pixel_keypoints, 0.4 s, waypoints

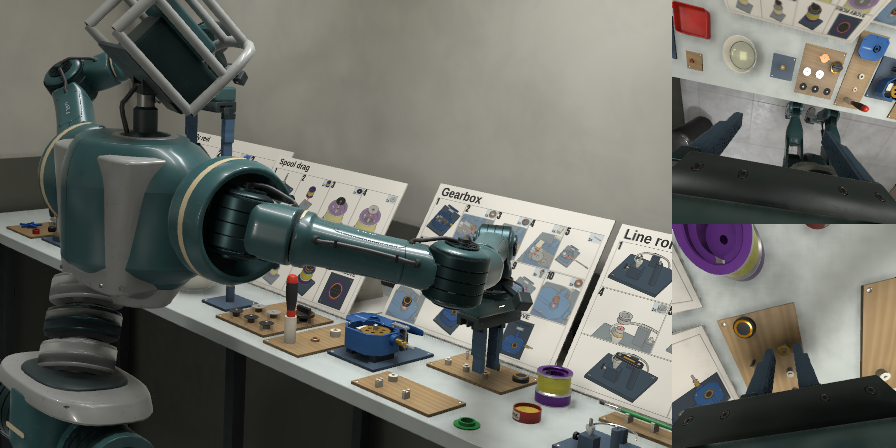R 253 236 1802, -5 98 21, -75 10 -65, 26. L -246 -148 2056, -5 98 20, 64 19 -74, 110. Base. Camera 1416, 5 -98 -20

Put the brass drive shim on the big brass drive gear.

R653609501
